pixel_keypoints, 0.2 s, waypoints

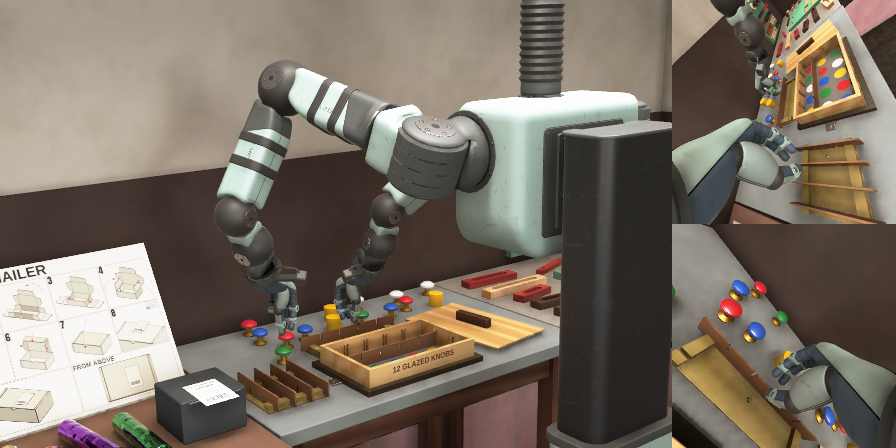R 28 195 1891, 3 97 22, -57 -16 80, 14, tips 12 26 105, 20 52 105, 5 53 105, -8 34 55. L -93 186 1605, 4 97 22, -29 22 -93, 13, tips 13 -26 104, 20 -52 105, 5 -52 105, -8 -34 55. Base. Camera 1451, -3 -97 -22

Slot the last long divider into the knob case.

R511562502518646500507639503t500500500i500500500m500501500r500500499 L445556500446655502450648498t500500500i500500500m500500500r500500500 B500500500
